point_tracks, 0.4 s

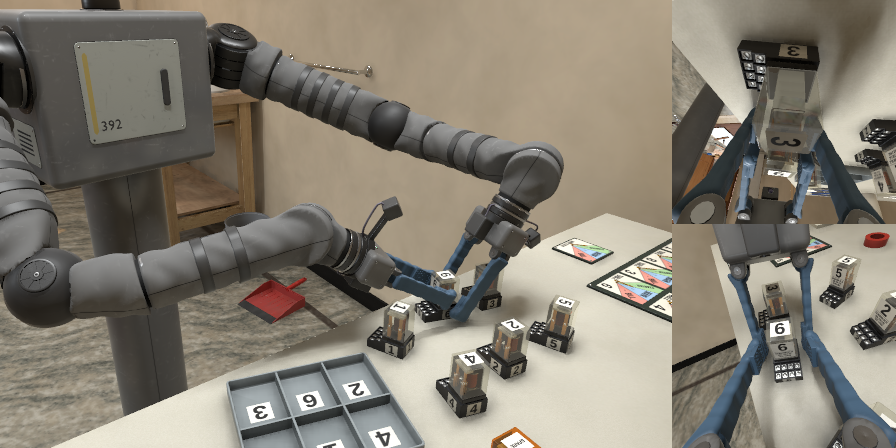R 161 104 851, 82 36 44, 30 37 -88, 54. L 193 129 874, -49 85 19, 31 37 -88, 54. Camera 476, 1 -92 -39
0: (375.6, 262.6, 0.798)
1: (423.2, 276.3, 0.883)
2: (444.3, 297.9, 0.818)
10: (488.3, 239.4, 0.851)
11: (460.9, 311.1, 0.841)
12: (438.9, 289.1, 0.906)

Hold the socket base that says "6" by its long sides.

0: (357.5, 244.9, 0.781)
1: (407.8, 260.8, 0.866)
2: (428.1, 281.6, 0.801)
10: (496.0, 214.4, 0.839)
11: (468.3, 286.9, 0.830)
12: (445.5, 266.3, 0.895)
